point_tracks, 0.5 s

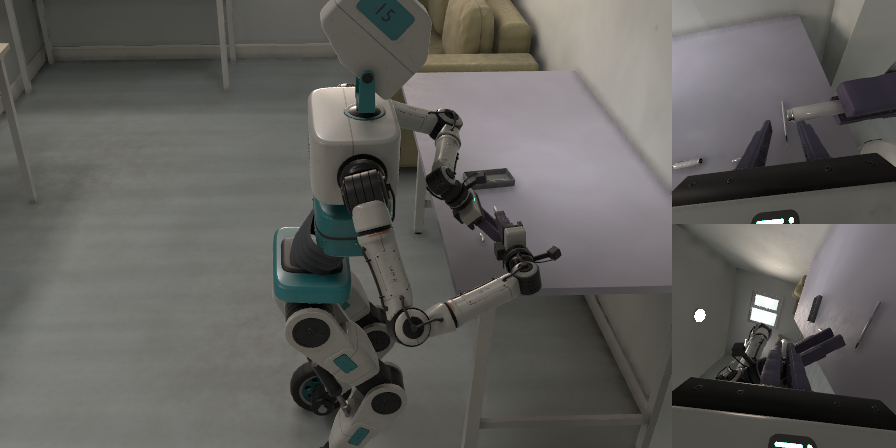R 423 -14 2009, -6 -54 84, 13 83 54, 10. L 454 39 2117, 71 59 39, 1 54 -84, 46. Base. Camera 1244, 0 -84 -54
0: (510.8, 243.6, 1.908)
1: (499.1, 212.7, 2.001)
2: (499.3, 222.3, 2.017)
10: (473.8, 211.0, 2.071)
11: (504.6, 244.0, 2.089)
12: (499.9, 230.6, 2.145)
base: (0.000, 0.000, 0.000)

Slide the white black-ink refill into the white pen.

0: (510.8, 243.7, 1.908)
1: (499.2, 214.3, 2.003)
2: (499.3, 220.8, 2.014)
10: (476.6, 224.3, 2.096)
11: (505.9, 254.8, 2.124)
12: (502.9, 245.6, 2.161)
